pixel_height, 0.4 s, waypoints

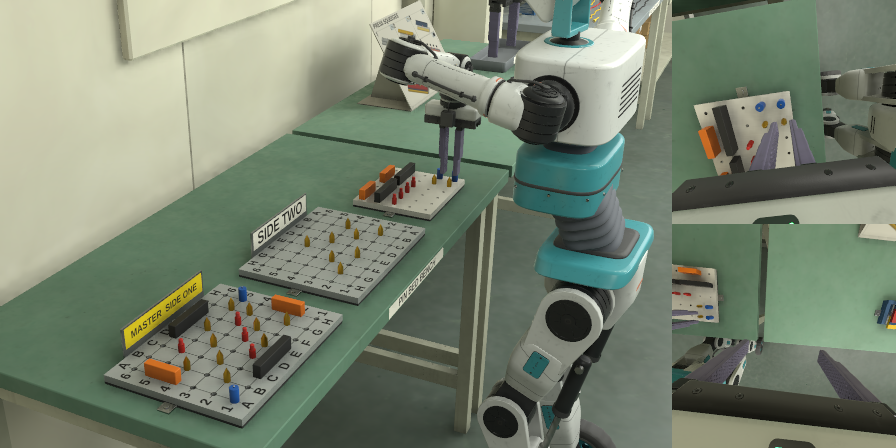R 440 578 2348, 0 100 0, 50 0 87, 128. L 278 810 2054, 0 100 0, 89 0 -45, 21. Base. Camera 856, 0 42 91, 100 1 0

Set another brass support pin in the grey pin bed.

R501046279 L448179018500500500500 B499500500
